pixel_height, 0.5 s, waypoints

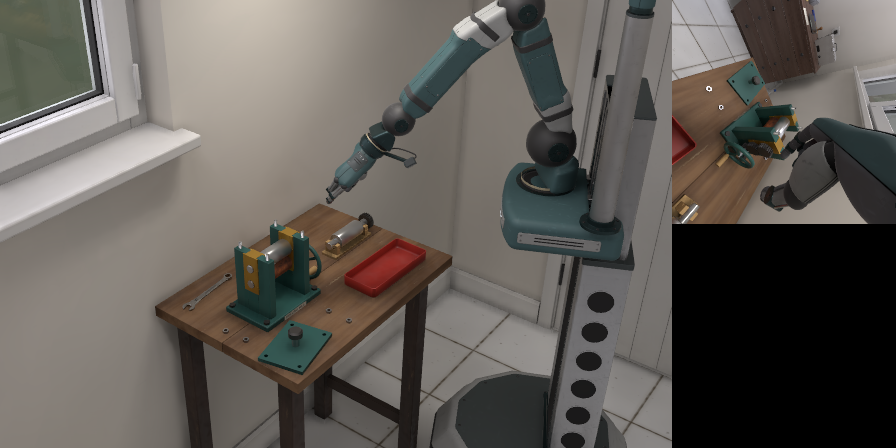R 12 1008 1799, -31 83 46, -69 13 -71, 30, tips 15 16 125, 15 78 126, 6 43 75. Base. Camera 1266, 0 52 85, 100 0 0

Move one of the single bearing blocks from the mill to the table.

R294213221506487528496t500502500i500497500m500500501 B500500500
